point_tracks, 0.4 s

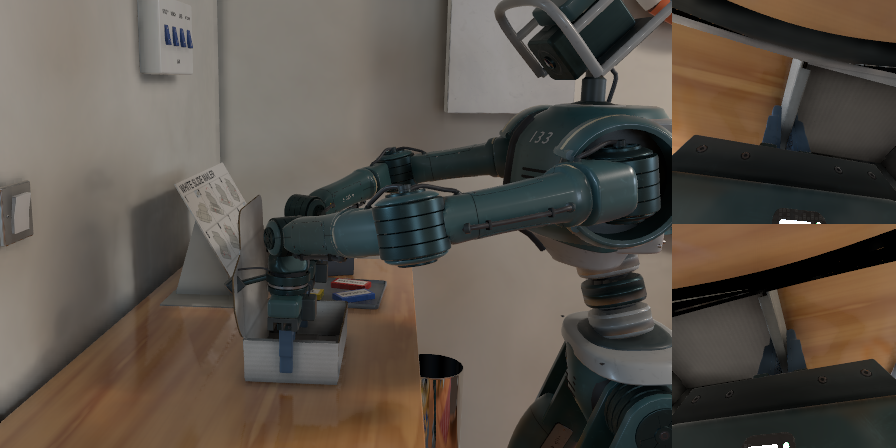R -63 182 1402, -3 98 19, 8 -18 98, 10. L -79 223 1181, -2 98 20, 8 -19 98, 9. Base. Camera 480, 1 -98 -19
0: (302.9, 257.0, 1.380)
1: (300.8, 320.6, 1.388)
2: (302.7, 315.8, 1.417)
10: (286.8, 290.1, 1.157)
11: (287.3, 358.6, 1.195)
12: (284.8, 365.3, 1.167)
base: (0.000, 0.000, 0.000)

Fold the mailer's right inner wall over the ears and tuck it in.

0: (302.3, 259.0, 1.381)
1: (299.8, 324.0, 1.381)
2: (302.7, 316.4, 1.426)
10: (286.8, 290.0, 1.157)
11: (288.0, 356.5, 1.203)
12: (284.0, 367.3, 1.158)
